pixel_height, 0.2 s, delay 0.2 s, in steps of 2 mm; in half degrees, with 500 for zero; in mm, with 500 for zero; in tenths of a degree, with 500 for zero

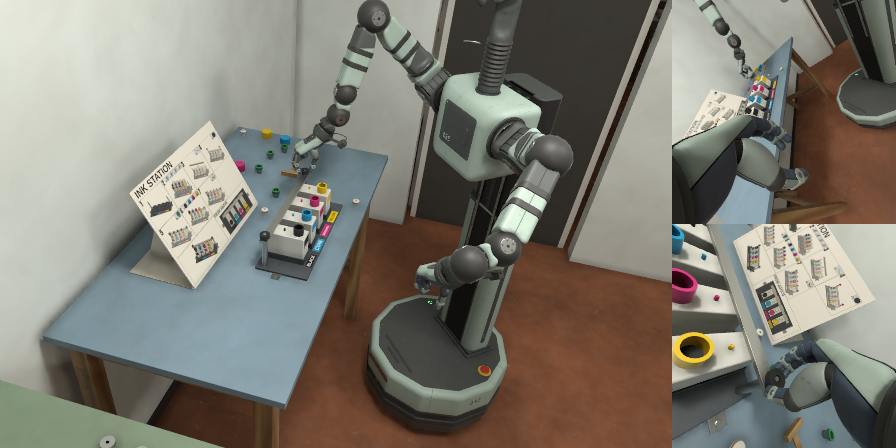R -33 925 1529, 1 100 0, -98 0 -21, 19, tips 13 24 104, 20 56 105, 5 55 105, -9 36 47. L 267 853 906, 0 100 0, 41 0 -91, 39, tips 13 -14 105, 20 -65 105, 5 -65 105, -8 -34 56. Base. Camera 1864, 4 59 80, 100 -7 0

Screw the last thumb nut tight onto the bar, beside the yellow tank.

R304169469500589501485t503516495i499491497m500494498r500500500 L430297505500500500499t500500500i500500500m500500500r500500500 B500500500
